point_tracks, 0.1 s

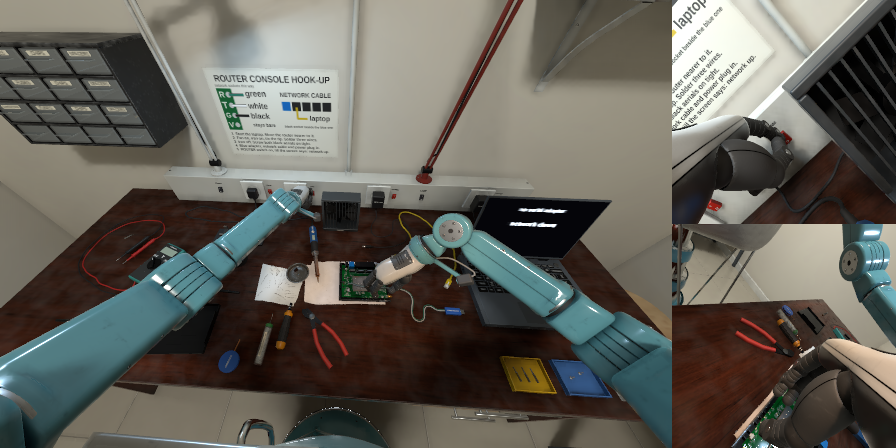R 119 166 556, -7 68 73, -98 10 -19, 28, tips 15 25 125, 21 68 126, 4 68 126. L -108 -54 787, 2 44 90, -8 90 -43, 0, tips 33 -78 95, 29 -110 121, 5 -40 64. Base. Head 3 47. Camera 1343, 0 -69 -73
0: (396.0, 263.1, 0.469)
1: (391.9, 288.3, 0.560)
2: (373.8, 291.3, 0.551)
3: (0.015, 0.025, 0.125)
4: (0.021, 0.068, 0.126)
5: (0.004, 0.068, 0.126)
10: (298.5, 187.9, 0.679)
11: (303.8, 210.1, 0.783)
12: (304.6, 205.1, 0.792)
13: (0.033, -0.078, 0.095)
14: (0.029, -0.110, 0.121)
15: (0.005, -0.040, 0.064)
base: (0.000, 0.000, 0.000)
head: (0.060, 0.815)

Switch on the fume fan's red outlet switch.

0: (398.6, 266.2, 0.464)
1: (393.1, 289.7, 0.558)
2: (377.5, 297.5, 0.541)
4: (0.021, 0.069, 0.126)
5: (0.004, 0.067, 0.125)
10: (299.1, 185.6, 0.684)
11: (304.4, 207.8, 0.788)
12: (305.1, 202.9, 0.796)
head: (0.058, 0.815)
